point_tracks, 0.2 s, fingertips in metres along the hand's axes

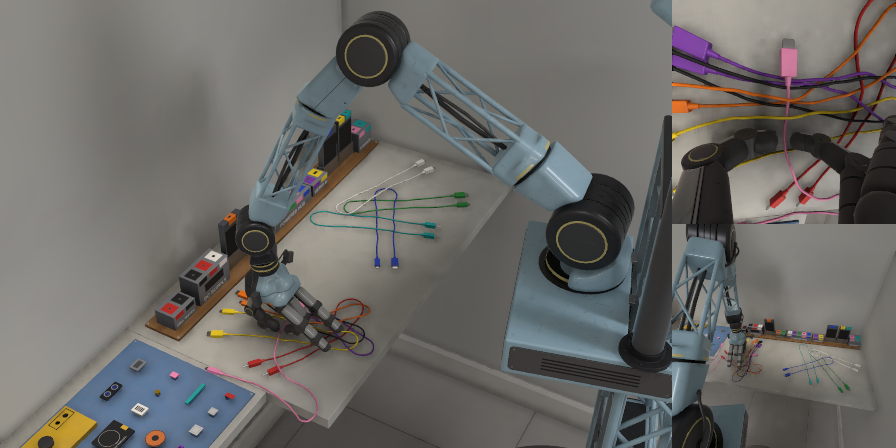R -118 234 2094, 16 80 57, 88 14 -45, 14, tips 0 -19 158, 30 125 157, 0 17 160, -30 125 157. Base. Camera 2290, -2 -79 -61
0: (270.5, 287.3, 2.025)
1: (275.1, 327.5, 2.102)
2: (288.1, 330.4, 2.086)
3 thumb: (0.000, -0.019, 0.158)
4 index: (0.030, 0.125, 0.157)
5 middle: (0.000, 0.017, 0.160)
6 ring: (-0.030, 0.125, 0.157)
base: (0.000, 0.000, 0.000)

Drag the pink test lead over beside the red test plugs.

0: (270.9, 288.7, 2.028)
1: (275.3, 328.7, 2.104)
2: (288.4, 331.7, 2.089)
3 thumb: (0.000, -0.020, 0.157)
5 middle: (0.000, 0.018, 0.160)
